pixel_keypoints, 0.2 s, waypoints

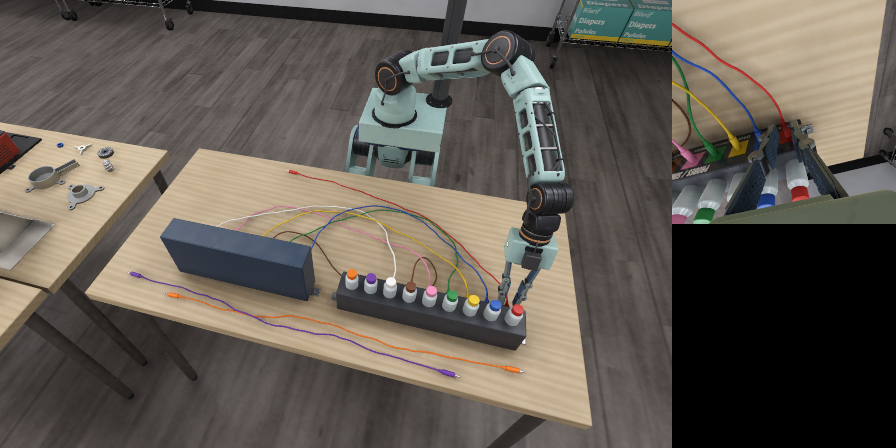R 428 182 971, -5 84 54, 96 20 -21, 22. Base. Camera 936, -3 -66 -75

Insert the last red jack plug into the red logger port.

R679531496655587498673594496 B500500500
